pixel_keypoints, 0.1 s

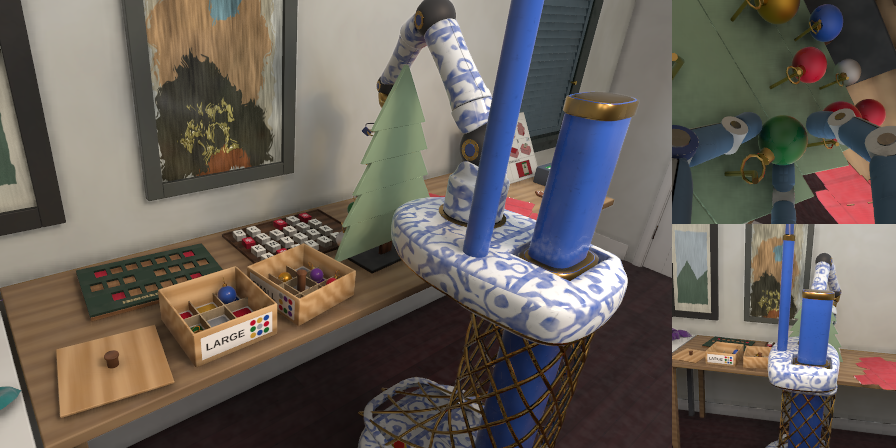R 193 -172 1424, 13 99 -11, 39 5 92, 38, tips 0 -27 146, 24 14 146, -23 13 147. Base. Camera 707, 6 -90 -43

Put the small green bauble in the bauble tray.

R558355500561410503566415497t500503500i497498500m504499500 B500500500
